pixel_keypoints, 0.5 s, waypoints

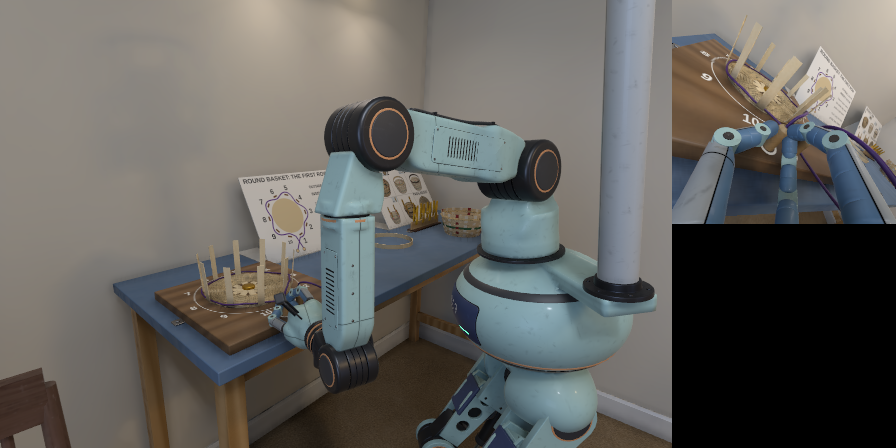R -103 170 796, -48 -19 86, 86 -28 42, 8, tips 0 -16 146, 9 8 145, -2 9 143. Base. Camera 1198, 0 -97 -23

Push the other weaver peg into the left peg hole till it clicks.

R475654501444622499458614502t500497500i502501500m498501501 B500500500
